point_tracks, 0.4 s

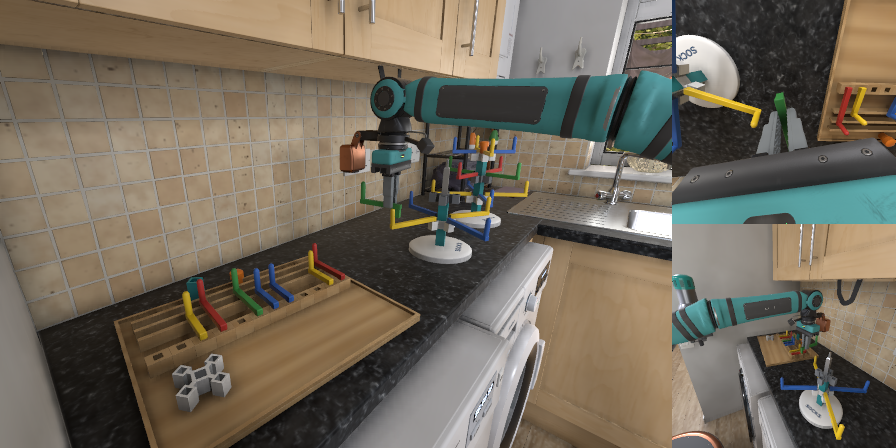R 127 -53 743, 0 95 32, -58 26 -77, 11. Base. Camera 363, -2 -95 -31
0: (391.8, 148.3, 0.705)
1: (392.0, 199.3, 0.755)
2: (386.2, 202.0, 0.732)
base: (0.000, 0.000, 0.000)

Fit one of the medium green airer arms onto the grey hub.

0: (422.7, 134.4, 0.787)
1: (420.5, 181.5, 0.833)
2: (418.6, 182.9, 0.816)
